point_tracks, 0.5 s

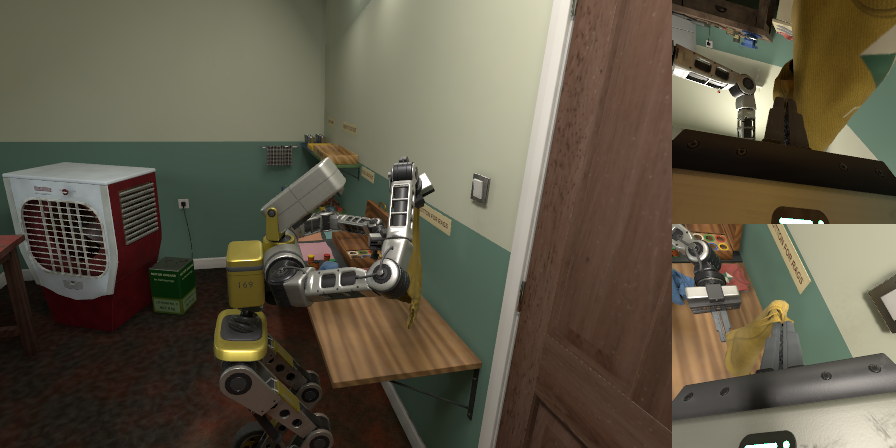R 259 -63 1267, 37 34 87, 86 -47 -18, 2. L 192 106 1392, 17 44 -88, 98 -1 18, 3. Base. Camera 1570, 3 -95 -31
0: (410.3, 186.8, 1.163)
1: (415.1, 204.4, 1.269)
2: (421.4, 201.0, 1.265)
10: (381.7, 237.7, 1.498)
11: (394.3, 254.0, 1.394)
12: (388.0, 254.2, 1.390)
base: (0.000, 0.000, 0.000)

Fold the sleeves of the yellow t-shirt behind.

0: (411.2, 185.2, 1.188)
1: (415.3, 202.0, 1.295)
2: (421.1, 199.0, 1.292)
10: (375.3, 228.6, 1.500)
11: (387.4, 245.8, 1.399)
12: (381.9, 244.8, 1.393)
